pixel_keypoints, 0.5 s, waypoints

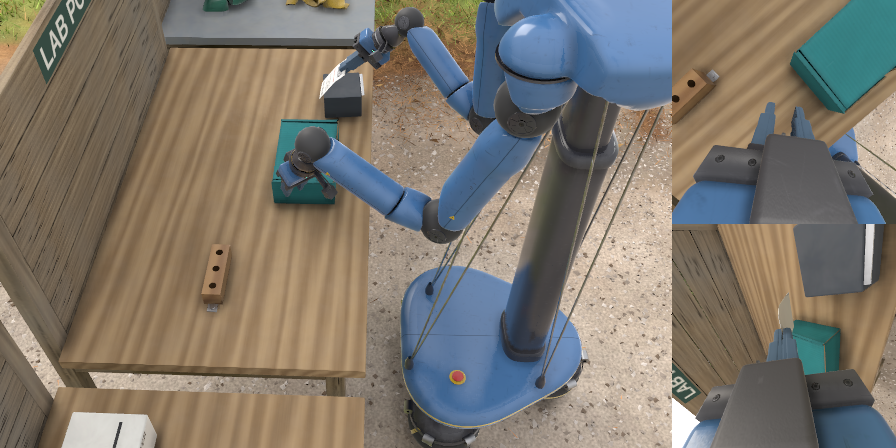R 25 -428 1923, -73 39 56, 68 53 51, 0. L -104 -89 1675, -25 35 91, 81 -43 39, 26. Base. Camera 1346, -2 -67 -75

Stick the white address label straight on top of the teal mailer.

R517292451479321450481326449 L466411500 B500500500
